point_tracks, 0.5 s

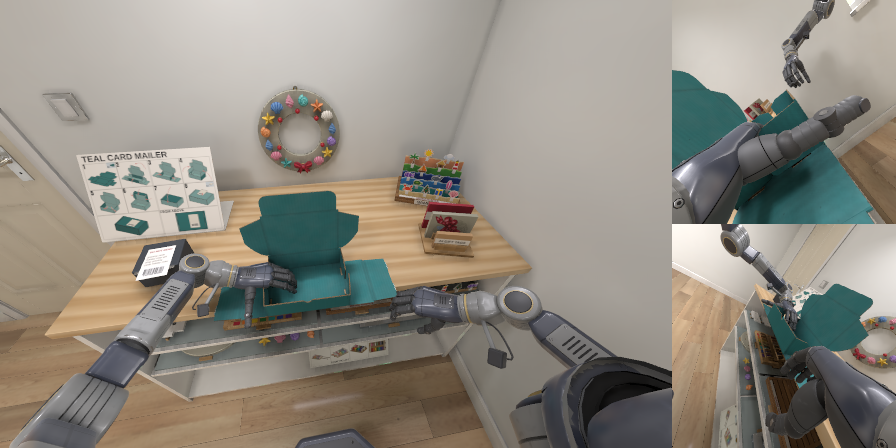R 180 246 583, -32 64 70, -87 -49 5, 60, tips 15 10 124, 21 84 125, 4 84 126, -13 85 121, -28 87 109. L -165 207 692, 48 59 65, -87 41 27, 59, tips 123 -19 41, 21 -92 126, 6 -94 125, -13 -91 122, -33 -89 109. Base. Camera 1429, 0 -74 -67
0: (437.0, 302.0, 0.499)
1: (421.2, 329.6, 0.581)
2: (392.8, 313.4, 0.585)
3: (0.015, 0.010, 0.124)
4: (0.021, 0.084, 0.125)
5: (0.004, 0.084, 0.126)
6: (-0.013, 0.085, 0.121)
7: (-0.028, 0.087, 0.109)
10: (250.5, 274.6, 0.614)
11: (268.6, 297.0, 0.703)
12: (290.2, 288.3, 0.682)
13: (0.123, -0.019, 0.041)
14: (0.021, -0.092, 0.126)
15: (0.006, -0.094, 0.125)
16: (-0.013, -0.091, 0.122)
17: (-0.033, -0.089, 0.109)
base: (0.000, 0.000, 0.000)

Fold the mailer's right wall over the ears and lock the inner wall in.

0: (452.8, 308.8, 0.509)
1: (432.1, 332.5, 0.595)
2: (404.9, 320.3, 0.587)
4: (0.021, 0.085, 0.125)
10: (251.4, 275.6, 0.619)
11: (270.6, 297.4, 0.705)
12: (288.2, 290.6, 0.689)
14: (0.022, -0.087, 0.127)
15: (0.007, -0.086, 0.126)
16: (-0.012, -0.091, 0.122)
17: (-0.033, -0.090, 0.109)
